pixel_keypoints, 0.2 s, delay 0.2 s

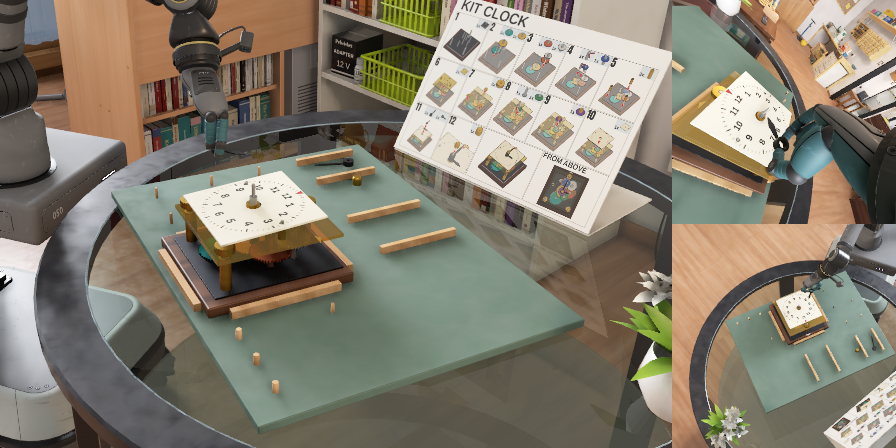R -165 -97 1164, -3 87 49, 27 48 -83, 7, tips 14 25 91, 15 52 91, 5 37 54. Base. Camera 649, 3 -87 -49

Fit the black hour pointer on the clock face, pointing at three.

R392281485397401484395411488t500504499i500496498m500500500
